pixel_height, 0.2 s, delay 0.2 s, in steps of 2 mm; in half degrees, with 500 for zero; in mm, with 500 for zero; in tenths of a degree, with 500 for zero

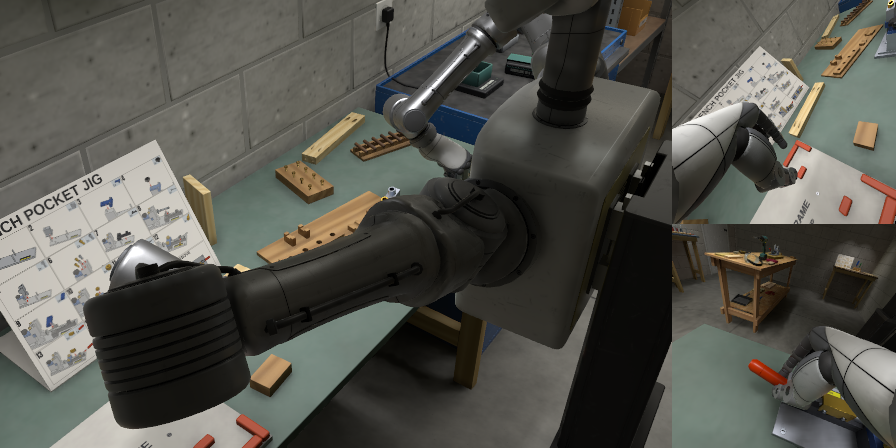R 287 894 1399, 24 92 30, 80 -1 -60, 5, tips 16 35 134, 17 63 135, 7 49 67, -11 46 60. L -252 749 744, 0 100 0, 37 0 -93, 20, tips 14 -26 134, 17 -76 135, 7 -47 80, -11 -43 71. Base. Camera 1806, 0 59 81, 100 0 0

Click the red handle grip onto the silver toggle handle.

R456182455500500501495t503521493i503481492m500500500r500500500 L168335529500500500499t501499500i500501500m500500500r500500500 B500500500
